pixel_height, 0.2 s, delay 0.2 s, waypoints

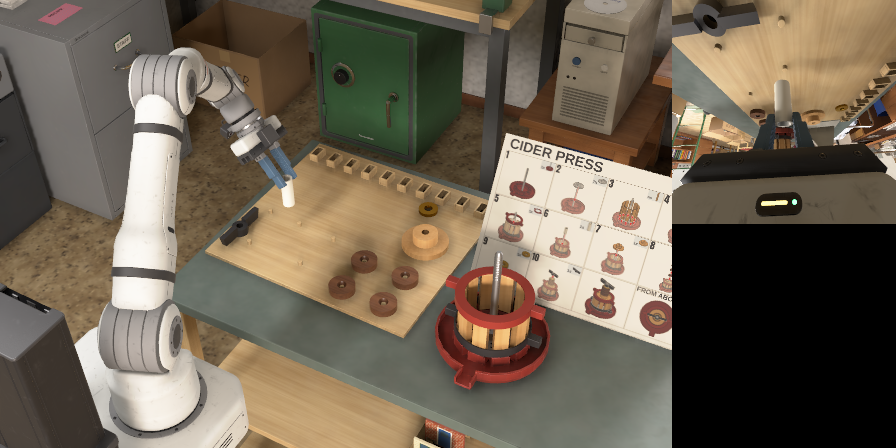R -163 1168 1515, 52 77 -37, 59 0 81, 24. Base. Camera 1303, -3 65 76, 100 5 0

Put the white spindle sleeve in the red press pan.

R318180176500498500476 B500500500
